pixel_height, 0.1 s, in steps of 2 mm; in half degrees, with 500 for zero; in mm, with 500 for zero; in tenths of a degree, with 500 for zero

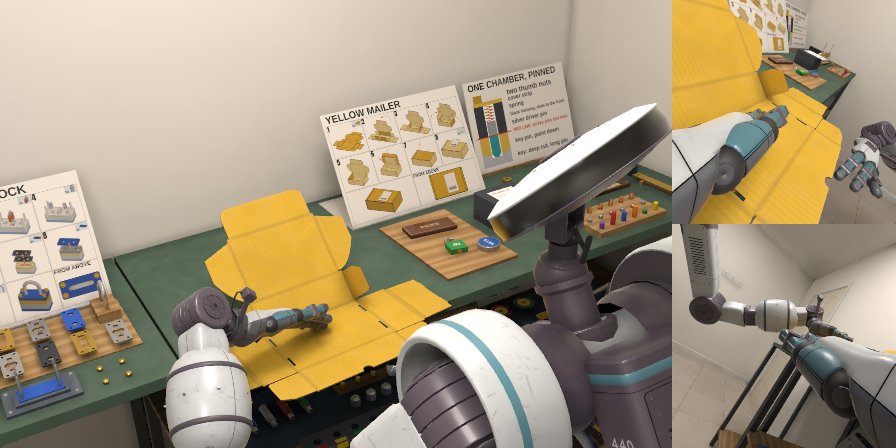R 142 1082 1309, -64 75 -15, -73 -66 -16, 35, tips 73 128 92, 38 177 119, 6 189 126. L -87 948 1307, 71 65 -27, -24 -13 -96, 36, tips 73 -128 91, 37 -177 119, 11 -191 123. Base. Camera 1849, -2 45 89, 100 5 0

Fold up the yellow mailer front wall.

R433408384500500500499t500500500i500500500m499500500 L316361448494500500497t500500500i500500500m484507507 B500500500
